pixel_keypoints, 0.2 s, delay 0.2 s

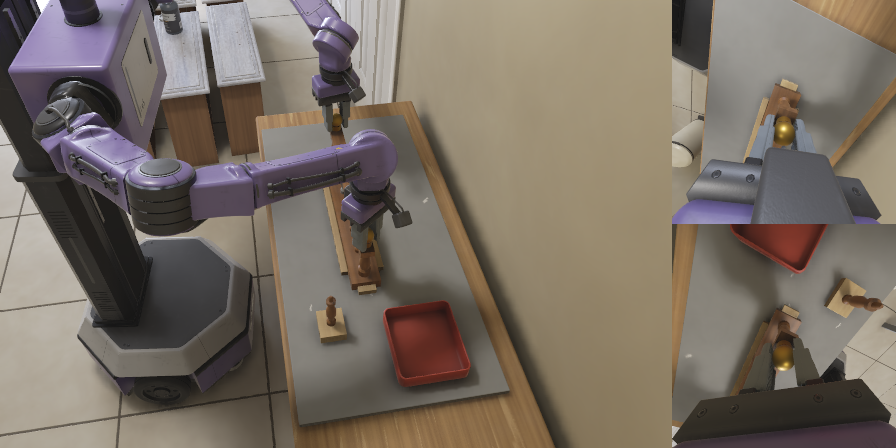R 57 26 1103, 0 66 75, -68 55 -48, 28. L 0 -233 1331, 0 66 75, 94 -26 22, 28. Base. Camera 988, 0 -66 -75

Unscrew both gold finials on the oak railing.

R532453500527513496531525505 L499281500500343501498352499 B500500500
